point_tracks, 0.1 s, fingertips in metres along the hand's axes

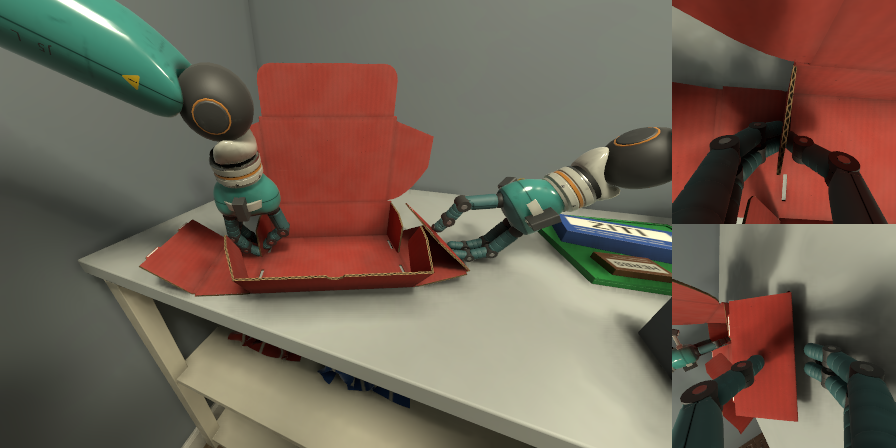R 199 23 391, -75 44 49, 64 66 39, 43, tips 0 -30 145, 12 30 147, -12 30 147. L -130 36 405, -3 68 73, 100 -3 7, 0, tips 0 5 142, 12 -7 144, -12 -9 148. Base. Head 0 28. Camera 1065, 0 -88 -47
0: (530.3, 203.1, 0.331)
1: (440.7, 224.3, 0.378)
2: (456.8, 247.5, 0.403)
3 thumb: (0.000, -0.030, 0.145)
4 index: (0.012, 0.030, 0.147)
5 middle: (-0.012, 0.030, 0.147)
10: (245.3, 190.3, 0.317)
11: (268.6, 242.6, 0.406)
12: (257.3, 243.0, 0.404)
13 thumb: (0.000, 0.005, 0.142)
14 index: (0.012, -0.007, 0.144)
15 middle: (-0.012, -0.009, 0.148)
base: (0.000, 0.000, 0.000)
head: (0.002, 0.488)

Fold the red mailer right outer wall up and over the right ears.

0: (524.1, 204.0, 0.333)
1: (434.8, 222.5, 0.378)
2: (450.8, 247.4, 0.404)
3 thumb: (0.000, -0.033, 0.146)
10: (246.5, 196.6, 0.325)
11: (269.0, 247.6, 0.412)
12: (257.9, 248.0, 0.410)
13 thumb: (0.000, -0.021, 0.125)
14 index: (0.012, 0.017, 0.132)
15 middle: (-0.012, 0.019, 0.131)
